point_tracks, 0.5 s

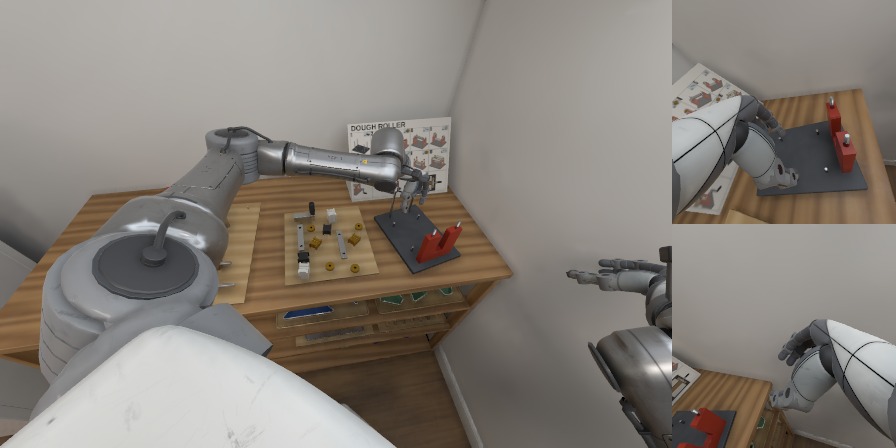R 465 85 443, -11 -3 99, 99 -11 11, 50, tips 13 18 134, 25 84 135, 6 84 136, -11 84 132. L 236 -56 740, 10 80 59, -77 44 -45, 35, tips 13 -15 134, 17 -87 136, 7 -47 80, -11 -43 71. Base. Head 36 47. Camera 691, 0 -68 -73
0: (697.5, 290.6, 0.324)
1: (575.5, 272.6, 0.439)
2: (609.3, 267.6, 0.447)
3: (0.013, 0.018, 0.134)
4: (0.025, 0.084, 0.135)
5: (0.006, 0.084, 0.136)
6: (-0.011, 0.084, 0.132)
10: (416.9, 167.2, 0.668)
11: (407.3, 208.1, 0.727)
12: (418.8, 200.7, 0.752)
13: (0.013, -0.015, 0.134)
14: (0.017, -0.087, 0.136)
15: (0.007, -0.047, 0.080)
16: (-0.011, -0.043, 0.071)
base: (0.000, 0.000, 0.000)
head: (0.630, 0.819)

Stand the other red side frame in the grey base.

0: (697.3, 290.4, 0.324)
1: (575.5, 272.5, 0.439)
2: (609.3, 267.6, 0.447)
4: (0.025, 0.083, 0.136)
10: (363.1, 157.7, 0.704)
11: (362.5, 197.5, 0.762)
12: (369.8, 188.3, 0.796)
13: (0.013, -0.016, 0.134)
head: (0.628, 0.819)
